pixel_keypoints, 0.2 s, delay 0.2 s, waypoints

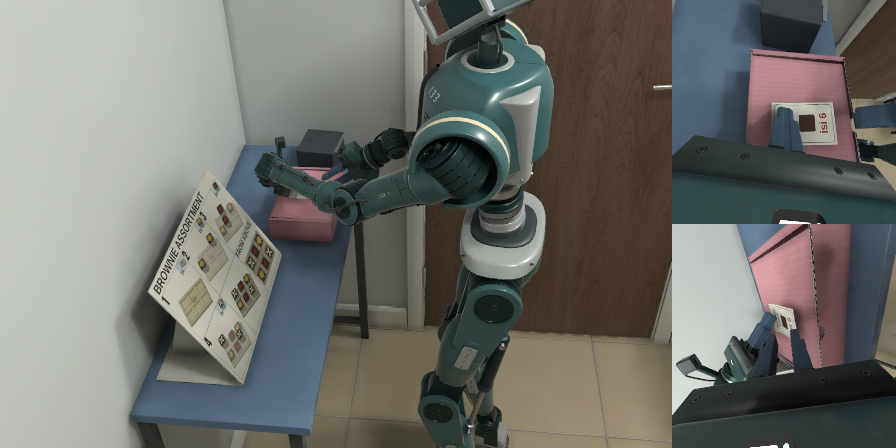R -16 -113 2021, -78 41 48, 61 66 43, 19. L -105 -99 2055, 26 17 95, 94 17 -29, 0. Base. Camera 1273, -6 -78 -62

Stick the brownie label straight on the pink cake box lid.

R532381499489402497502423500 L449424498467441498460439498 B501500500
